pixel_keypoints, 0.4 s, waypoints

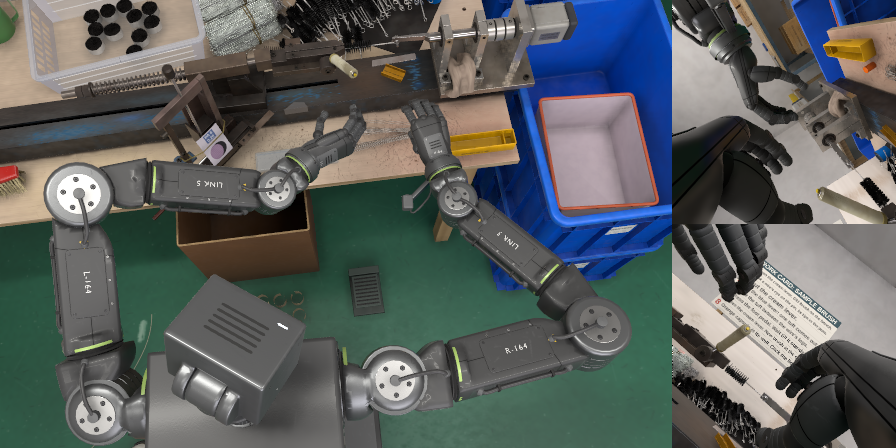R 139 -191 1158, -21 -47 86, -23 -83 -51, 38, tips 13 14 105, 18 64 106, 3 65 105, -10 65 102, -23 66 92. L 6 -192 1109, 8 -86 50, -100 -4 8, 38, tips 13 -14 105, 18 -64 106, 3 -64 105, -10 -64 102, -23 -66 92. Base. Camera 1983, -4 -34 -94

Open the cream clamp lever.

R574350528557336523553304529t500507499i500495499m500497500r500498500l500498500 L499401514491322512517322513t500492499i500508500m500506499r500506500l500505500 B500500500
